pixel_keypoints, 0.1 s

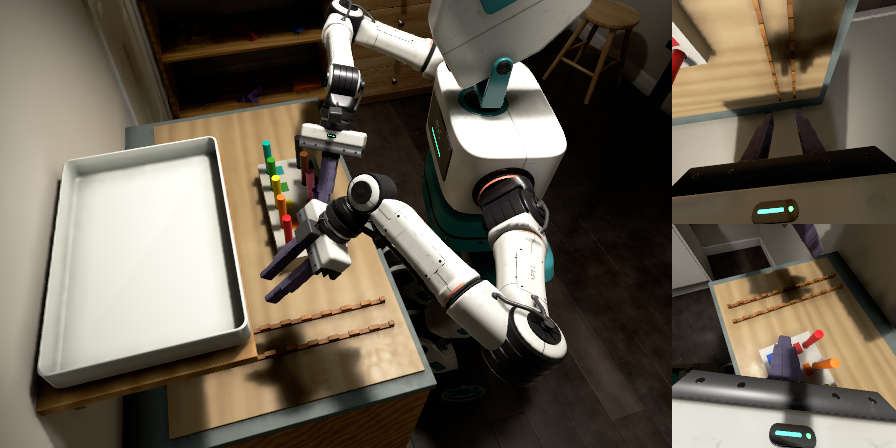R -28 -35 1009, -16 96 25, -97 -20 16, 0. L -115 109 851, -66 60 45, 26 74 -62, 39. Base. Camera 929, 0 -64 -77

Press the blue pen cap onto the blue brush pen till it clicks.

R494399513492483515480479516 L477532500437611501431570501
